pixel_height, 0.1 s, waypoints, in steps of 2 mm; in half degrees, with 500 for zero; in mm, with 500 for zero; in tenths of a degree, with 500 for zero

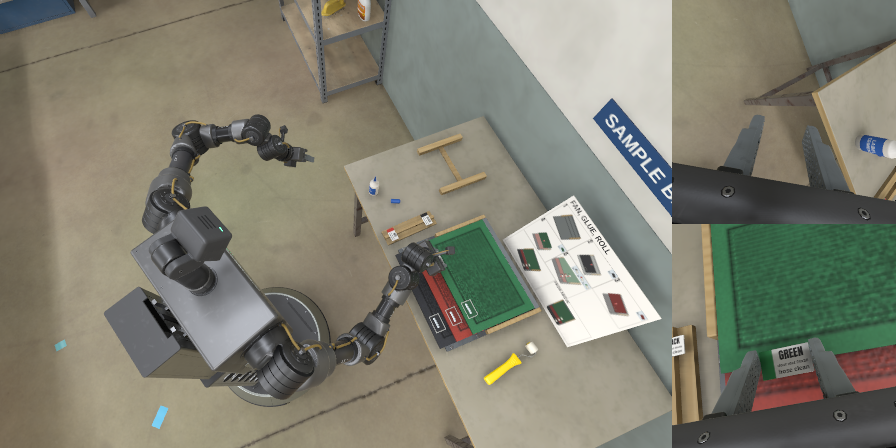R 328 1318 406, 53 82 23, 39 0 -92, 49. L -151 1286 803, 49 82 29, 86 -41 -30, 40. Base. Camera 2161, -3 92 38, 100 3 0

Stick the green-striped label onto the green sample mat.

R459288420499498499495 L305158437500500500500 B500500500
